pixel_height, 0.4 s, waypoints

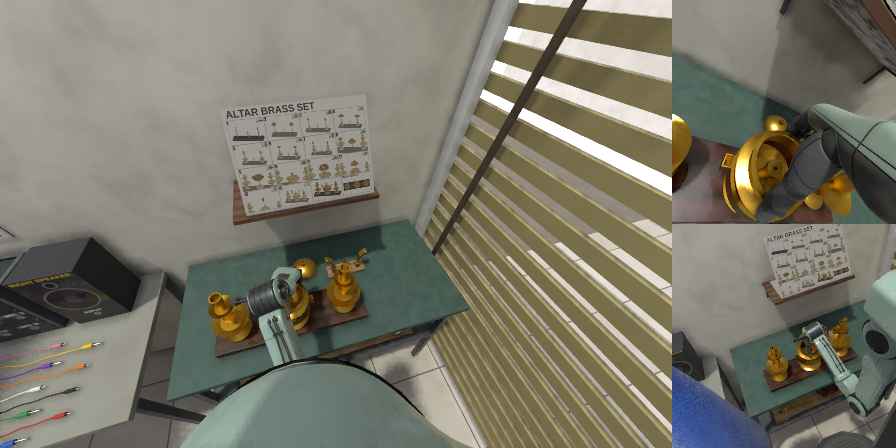R -169 747 381, 0 100 0, 8 0 100, 110, tips 19 -13 147, 27 116 150, 5 116 149, -16 110 146. Base. Head -12 46. Camera 936, 0 72 69, 100 0 0

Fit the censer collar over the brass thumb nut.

R285294188497500498485t498538505i499482502m500484499r500495500 B500500500
